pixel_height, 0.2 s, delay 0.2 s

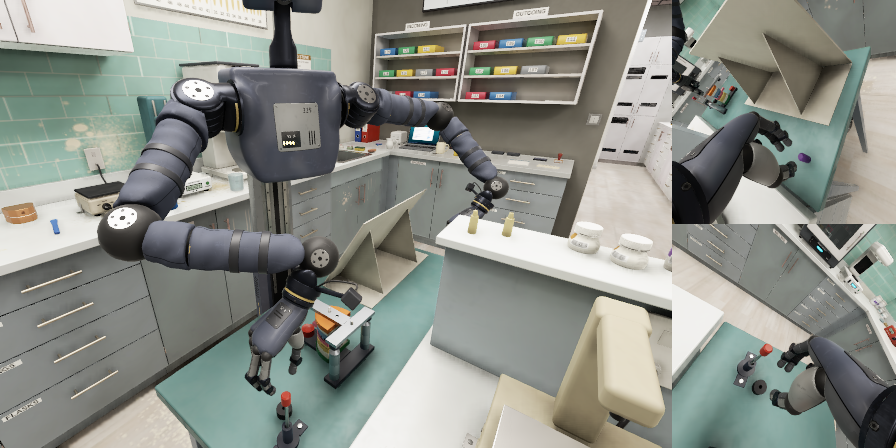R -94 465 402, 0 100 0, -72 0 -70, 35, tips 15 22 124, 23 72 125, 7 72 125, -10 40 66, -21 39 60. L 412 481 961, 0 100 0, 97 0 25, 23, tips 15 -28 124, 24 -66 126, 6 -66 125, -10 -40 66, -21 -39 59. Base. Camera 566, 0 39 92, 100 -1 0

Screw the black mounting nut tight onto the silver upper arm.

R281397047500528500501t500499500i500499500m500499500r500500500l500500500 L454242086500500500499t500500500m500500500r500500500l500500499
